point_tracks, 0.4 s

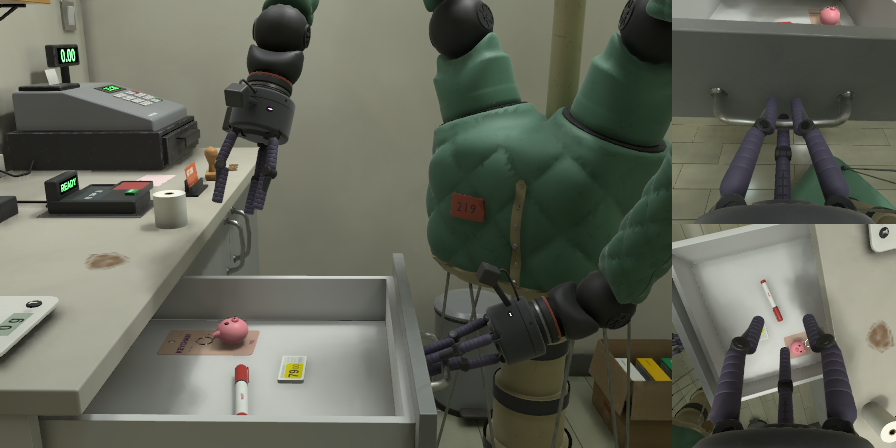R -124 -32 873, -20 96 -17, -92 -24 -30, 52. L 134 187 905, -92 36 14, -16 -68 71, 19. Camera 466, -1 -96 -28
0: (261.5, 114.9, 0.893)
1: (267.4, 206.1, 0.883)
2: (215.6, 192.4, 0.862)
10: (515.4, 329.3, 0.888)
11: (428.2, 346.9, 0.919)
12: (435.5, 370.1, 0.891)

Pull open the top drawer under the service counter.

0: (263.4, 132.1, 0.826)
1: (270.9, 230.5, 0.840)
2: (217.1, 220.2, 0.809)
10: (568.9, 328.0, 0.884)
11: (481.6, 351.4, 0.907)
12: (486.6, 364.1, 0.893)
